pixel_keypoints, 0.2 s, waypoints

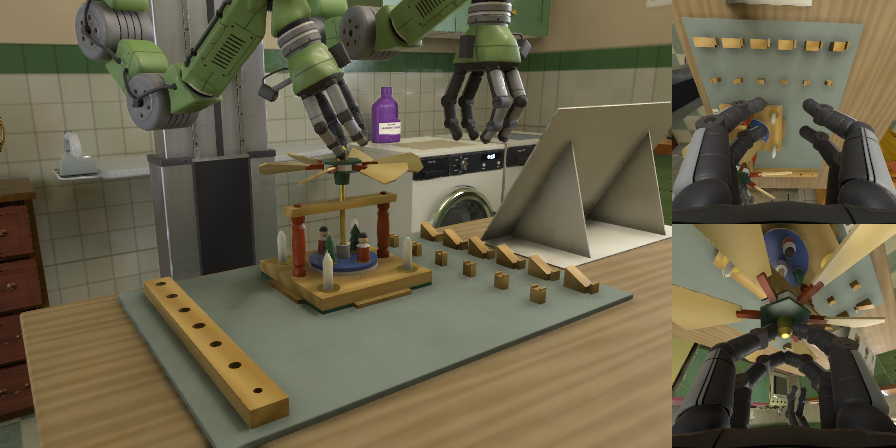R 22 -117 791, 45 88 17, 19 -28 94, 10, tips 18 -11 145, 18 14 145, -18 5 142, -18 -5 142. L 216 -138 806, -2 97 23, 54 20 -82, 40, tips 18 28 146, 18 -28 147, -18 -28 146, -18 28 147. Base. Camera 309, -1 -97 -25

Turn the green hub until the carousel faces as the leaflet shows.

R478275500513388507516385496t501529483i499456469m500466476r500533475 L650237499657364501629360497t500501500i500500500m500500500r500500499 B500500500
